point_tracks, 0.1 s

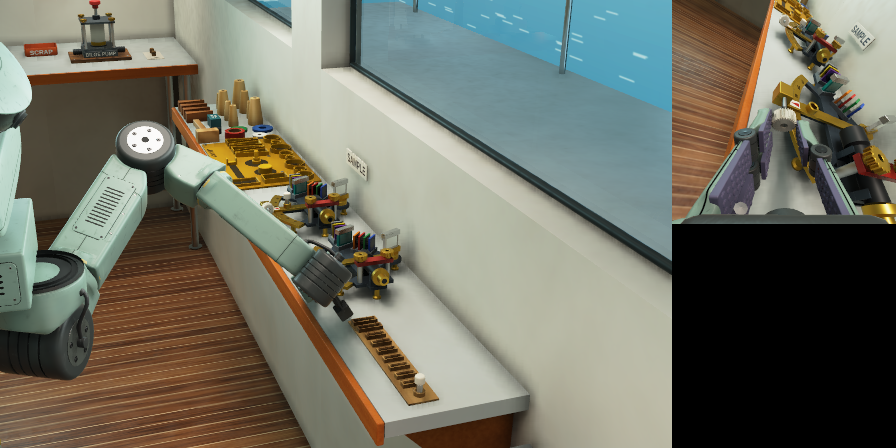R -36 92 1680, -6 4 100, 82 -56 7, 25. Base. Camera 776, 1 -92 -38
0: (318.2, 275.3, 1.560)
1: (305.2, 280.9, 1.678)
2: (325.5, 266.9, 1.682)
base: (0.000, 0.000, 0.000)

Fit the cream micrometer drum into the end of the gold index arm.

0: (318.1, 275.0, 1.561)
1: (306.4, 279.7, 1.680)
2: (324.1, 267.5, 1.683)
